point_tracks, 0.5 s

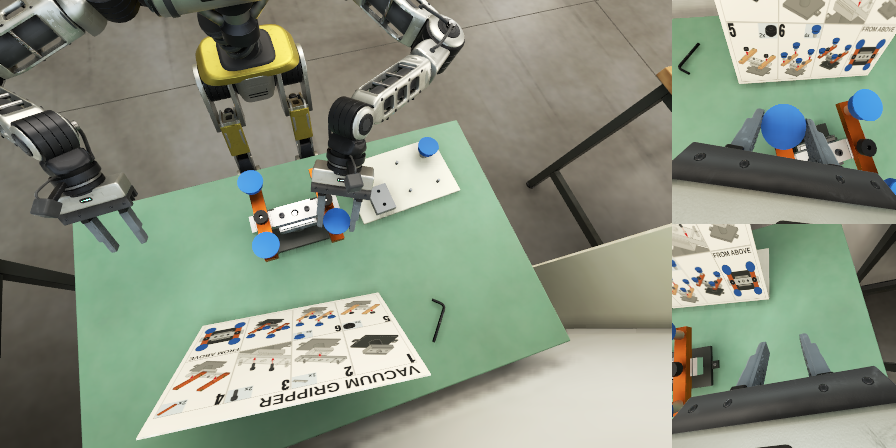R -398 31 583, 16 78 60, -94 31 -14, 43. L 1 -4 625, -12 82 56, -99 -15 1, 55. Base. Camera 762, 4 -33 -94
0: (84.7, 185.5, 0.510)
1: (143.2, 234.1, 0.587)
2: (108.7, 244.6, 0.578)
10: (343.2, 167.0, 0.558)
11: (317.5, 218.6, 0.625)
12: (353.6, 223.8, 0.625)
base: (0.000, 0.000, 0.000)

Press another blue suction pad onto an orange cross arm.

10: (343.0, 167.9, 0.561)
11: (320.0, 219.5, 0.628)
12: (351.0, 224.0, 0.628)
